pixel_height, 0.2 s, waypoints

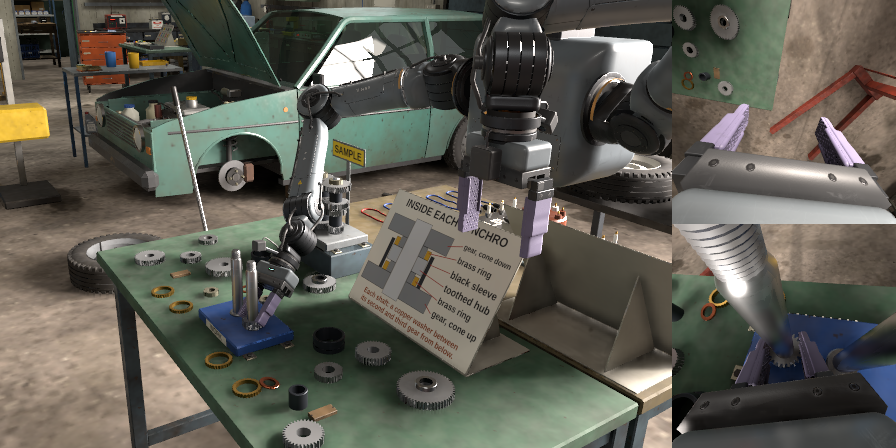R -173 681 1279, -45 67 -60, -80 0 60, 41. L 208 286 764, 0 100 0, 56 0 -83, 94. Base. Camera 732, 0 34 94, 100 -1 0

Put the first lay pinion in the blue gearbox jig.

R252315051500500500511 L497232446 B500500500
